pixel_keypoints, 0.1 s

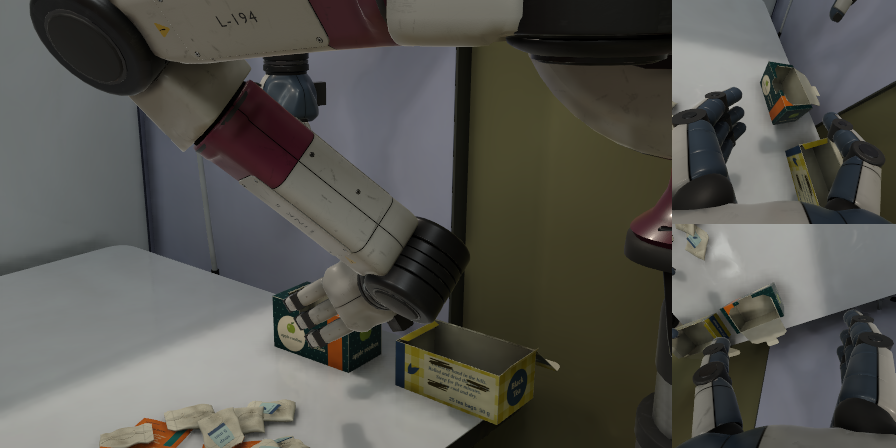R -63 -57 1059, 1 96 28, -55 -23 81, 126, tips 0 -75 145, 23 74 147, 0 74 147, -23 74 147. L 11 79 898, -26 17 95, 81 -49 31, 93, tips 0 56 145, 23 -55 147, 0 -55 147, -23 -55 147. Camera 461, -1 -96 -28

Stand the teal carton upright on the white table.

R450304500t500500500i500500500m500500500r500500500 L580579532568572530492644509t500500500i500500500m500500500r500500500
